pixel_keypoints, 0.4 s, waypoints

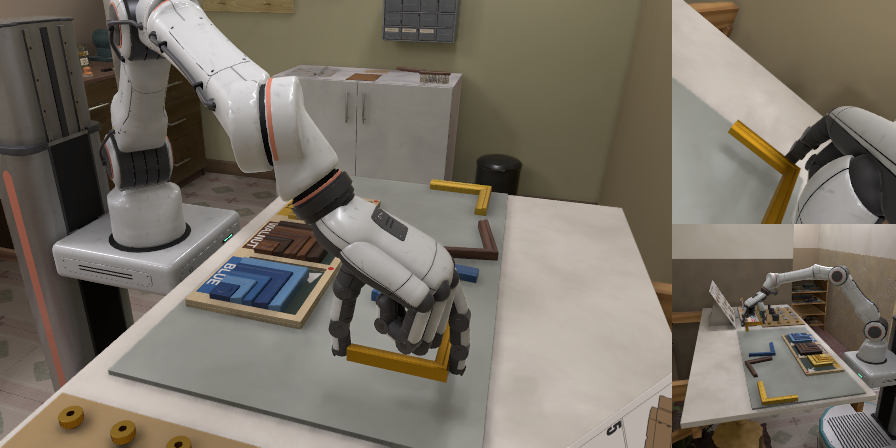R 72 144 612, 0 91 41, 97 10 -23, 75, tips 21 0 177, 21 132 179, 9 61 94, -14 58 83, -30 58 75. Base. Camera 472, 0 -91 -42

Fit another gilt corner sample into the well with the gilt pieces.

R551478641516605611577604652t501518501i501482501m500502496r499502497l500501497
